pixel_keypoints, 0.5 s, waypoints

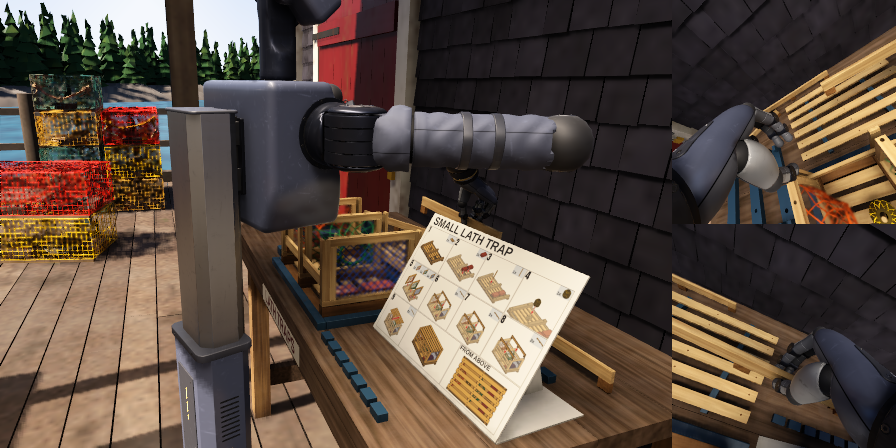R 327 -8 1228, -15 87 48, 95 0 30, 4, tips 15 38 124, 23 57 126, 6 57 125, -10 43 56, -22 42 51. L 85 -174 1467, 0 97 23, -92 9 -39, 30, tips 15 -25 124, 24 -69 125, 6 -69 125, -10 -40 66, -22 -39 60. Base. Camera 545, 2 -96 -27

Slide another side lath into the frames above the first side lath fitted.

R567387565554450565560450563t502520492i498488495m499490496r500500499l500500500 L532352488522415487541414488t500500500i500500499m500500500r500500500l500500500 B500500500
